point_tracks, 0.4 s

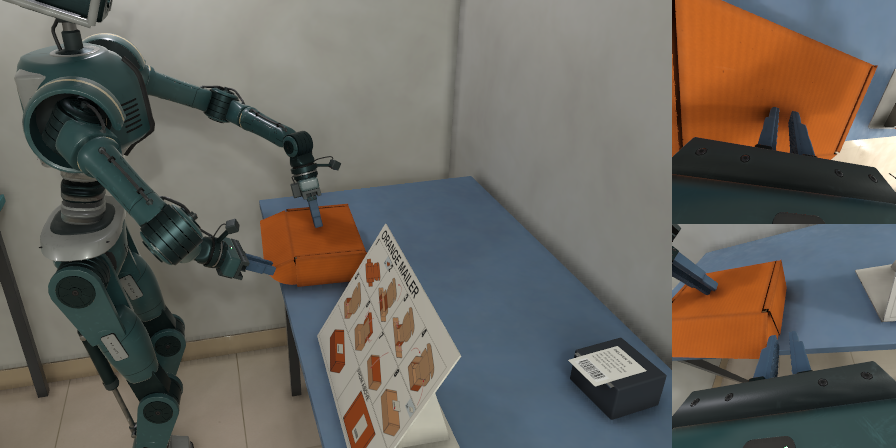R -159 102 1483, 83 27 49, 36 43 -83, 16. L -48 -6 1657, 23 95 19, 13 16 -98, 15. Base. Camera 1649, -2 -88 -47
0: (220.4, 253.9, 1.424)
1: (265.2, 262.7, 1.498)
2: (269.3, 270.2, 1.468)
10: (305.4, 176.7, 1.634)
11: (317.3, 222.0, 1.639)
12: (315.9, 219.8, 1.674)
base: (0.000, 0.000, 0.000)

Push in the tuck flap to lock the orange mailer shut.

0: (220.9, 226.3, 1.484)
1: (263.4, 241.6, 1.553)
2: (265.8, 248.8, 1.523)
10: (305.4, 182.6, 1.641)
11: (316.7, 227.8, 1.647)
12: (315.3, 225.5, 1.682)
